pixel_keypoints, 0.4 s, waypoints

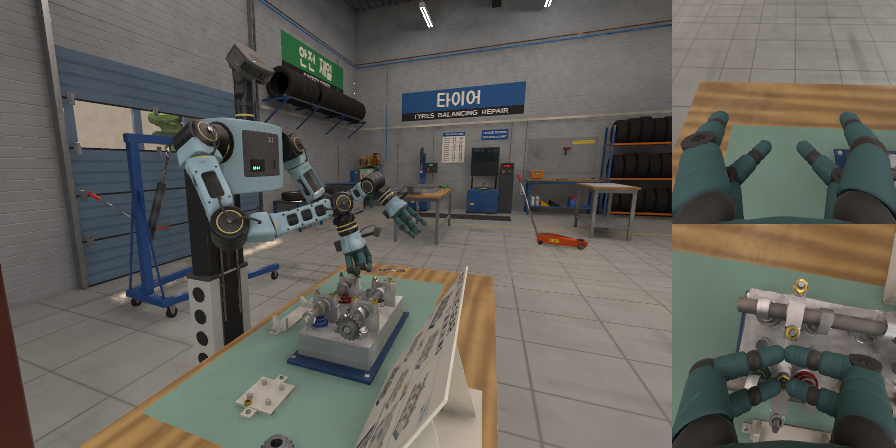R 84 151 985, 35 93 8, -24 17 -96, 0, tips 19 -6 108, 19 7 108, -19 9 108, -19 -10 109. L 276 18 1160, 66 73 -14, -38 18 -91, 112, tips 19 66 131, 19 -66 131, -19 -22 132, -19 23 131. Base. Camera 463, -1 -99 -17

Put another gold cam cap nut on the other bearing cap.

R515518507528576491525578494t500501499i500498499m500499499r500503499 L555468500576512500582501500t500500499i500500500m500500500r500500500 B500500500
